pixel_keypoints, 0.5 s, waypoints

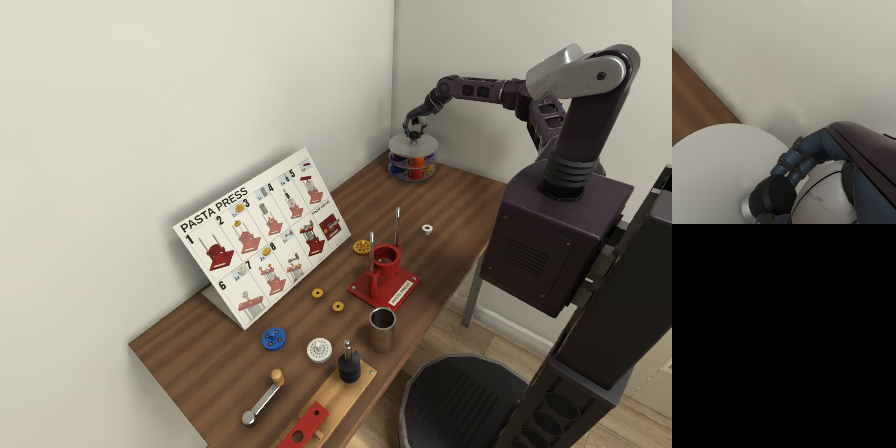R 279 -320 1238, 7 75 66, -84 -31 45, 27, tips 13 20 104, 20 59 105, 5 60 105, -9 35 47, -18 35 43. Base. Camera 739, -8 -75 -65

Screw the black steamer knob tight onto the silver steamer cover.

R580318504581369507573366501t501515496i499492498m500491497r500500500l500500500 B500500500
